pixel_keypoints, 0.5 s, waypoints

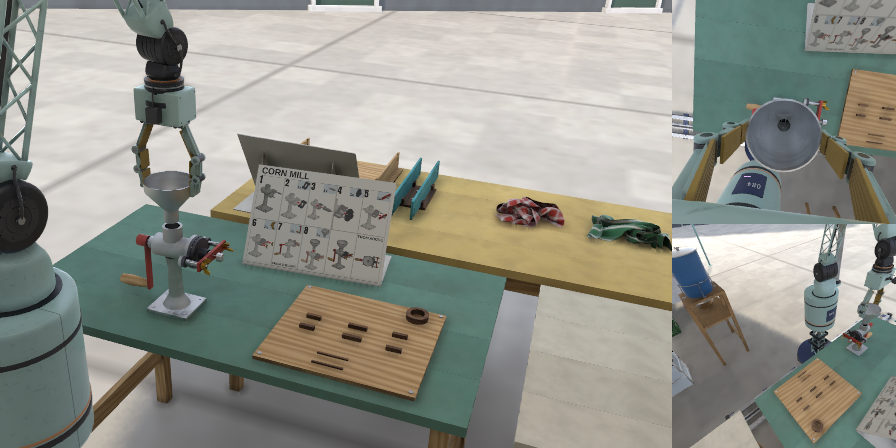R -407 -98 1699, -5 90 43, 94 19 -28, 125. Base. Camera 1010, 5 -90 -43

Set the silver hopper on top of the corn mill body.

R332377504311439503359453504 B500500500
